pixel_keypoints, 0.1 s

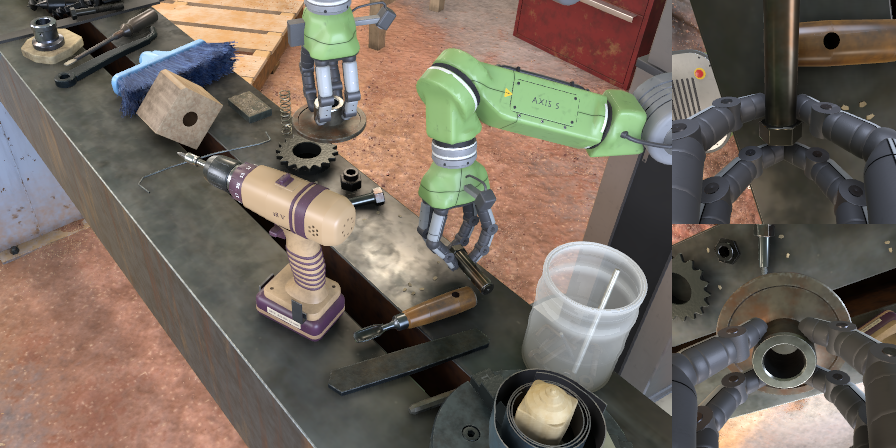R -10 -165 985, 1 75 66, 31 63 -72, 20, tips 19 -18 146, 18 18 146, -18 19 146, -18 -17 146. L 172 43 1015, 9 87 48, -93 24 -27, 12, tips 18 12 146, 18 -17 145, -18 -5 145, -18 5 145. Camera 1627, 0 -75 -66

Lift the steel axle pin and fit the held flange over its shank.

R492203499490316493496329504t498521491i503469484m503467483r503531484 L610418510607537499620534494t500479489i500531483m500530480r500470481
